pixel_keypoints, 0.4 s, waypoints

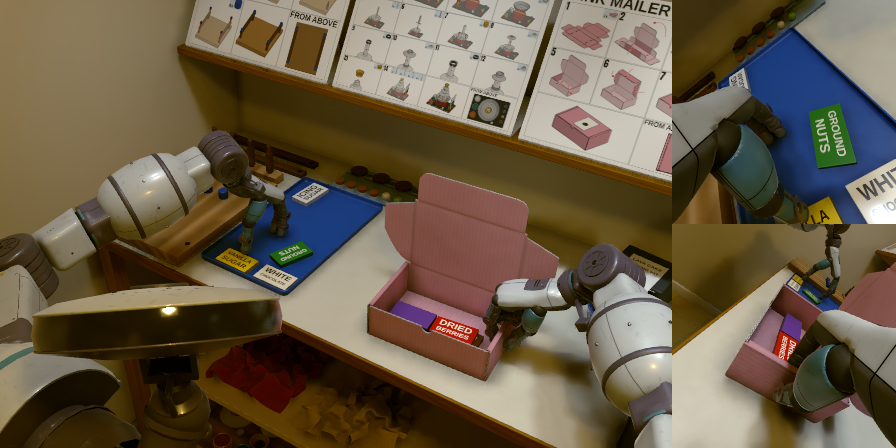R 315 215 1412, -13 76 63, -84 -42 34, 0, tips 21 51 154, 24 77 154, 9 56 78. L -164 30 1702, -9 88 46, -58 33 -75, 92, tips 21 -2 154, 30 -114 155, 6 -115 154. Base. Camera 1852, 0 -82 -57

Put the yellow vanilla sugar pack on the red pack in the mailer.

R685604501673676500661665501t501507498i501492498m500500500 L423452496404537497435514494t500500500i500500500m500501500 B500500500
